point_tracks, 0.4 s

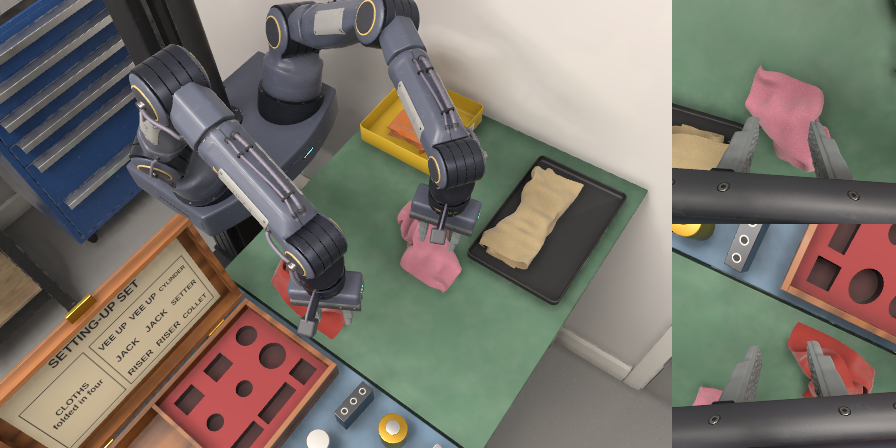R -5 153 1019, 10 55 83, -98 -7 17, 42. L 188 27 1113, 2 54 84, -92 -31 22, 46. Camera 1091, -10 -55 -83
0: (323.6, 280.6, 0.920)
1: (350.3, 315.7, 1.014)
2: (314.1, 312.4, 1.024)
10: (446.3, 200.7, 1.012)
11: (420.1, 232.1, 1.120)
12: (454.4, 243.4, 1.106)

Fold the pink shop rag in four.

0: (323.7, 280.6, 0.920)
1: (350.4, 315.7, 1.014)
2: (314.3, 312.4, 1.024)
10: (443.9, 222.9, 1.037)
11: (422.8, 248.0, 1.150)
12: (453.0, 265.1, 1.127)
